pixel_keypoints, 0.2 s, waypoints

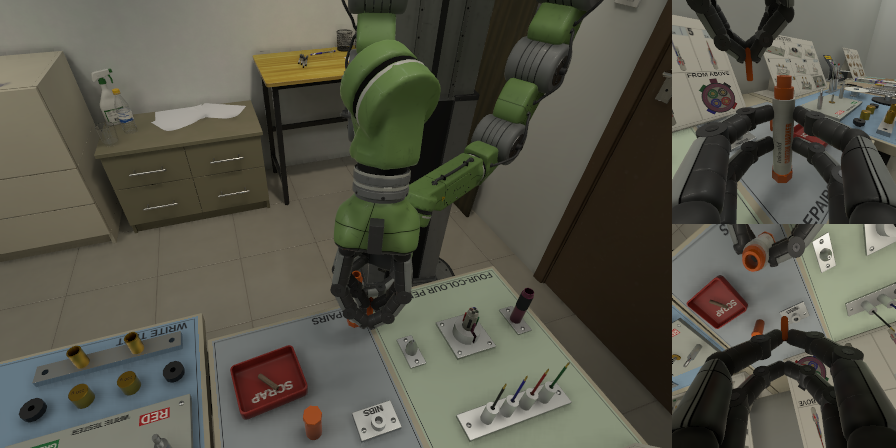R 41 105 472, -4 92 40, 99 9 -11, 0, tips 19 -7 145, 18 9 145, -18 5 145, -18 -5 145. L 32 108 591, -48 57 -67, -88 -31 36, 14, tips 18 14 146, 18 -16 146, -18 -16 146, -18 15 146. Base. Camera 564, 0 -76 -65

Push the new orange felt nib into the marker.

R533433515518569517534572517t499526482i500460471m500462470r500538470 L550532500514600496526607504t500472485i501543471m501542473r501460474 B500500500
